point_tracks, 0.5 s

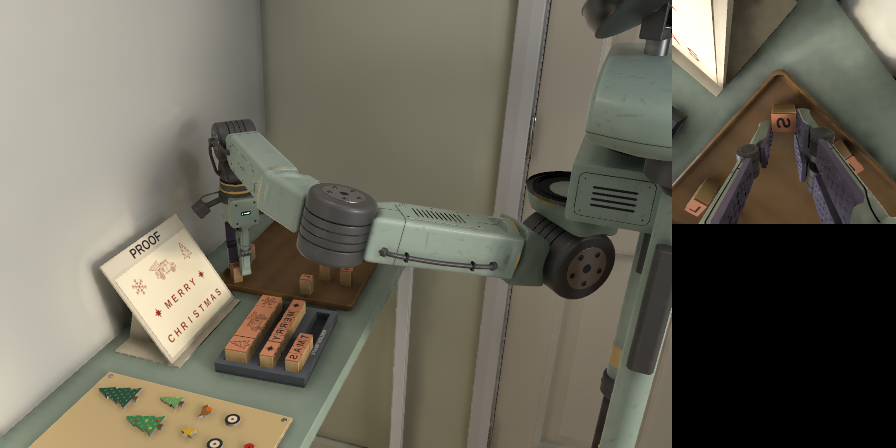R -180 74 1249, 0 91 42, -43 -38 82, 22. Base. Camera 633, 0 -91 -42
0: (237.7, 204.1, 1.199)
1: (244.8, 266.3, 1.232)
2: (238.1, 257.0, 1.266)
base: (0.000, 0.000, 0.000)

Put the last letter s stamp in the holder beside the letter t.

0: (237.4, 199.7, 1.195)
1: (242.8, 259.7, 1.237)
2: (239.6, 255.3, 1.254)
